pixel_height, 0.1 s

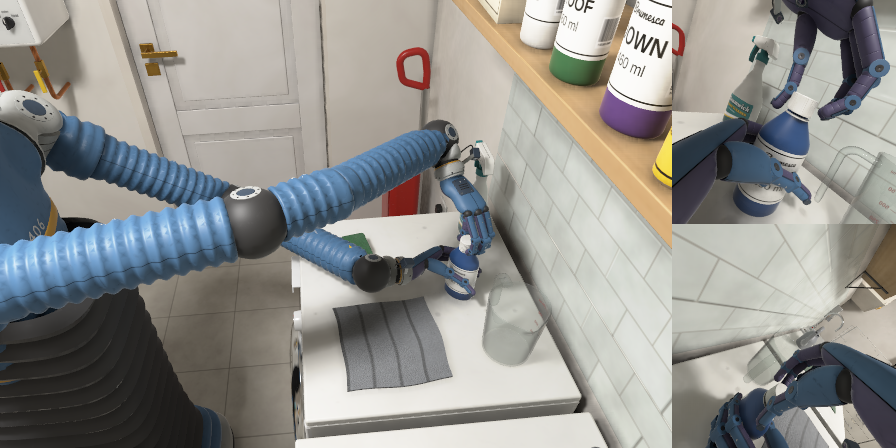R 273 737 794, 8 98 -19, 39 -20 -90, 48, tips 15 10 144, 23 72 142, 6 72 142, -10 73 137. L 287 833 767, 88 31 -37, -43 15 -89, 41, tips 15 -12 145, 22 -69 140, 6 -68 142, -10 -74 138. Camera 899, -2 65 76, 100 3 0

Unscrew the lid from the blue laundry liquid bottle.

R468241161500500500490t500505500i500495500m500497500r500495500 L471279066500500500485t501470499i499511498m500511496r501508498
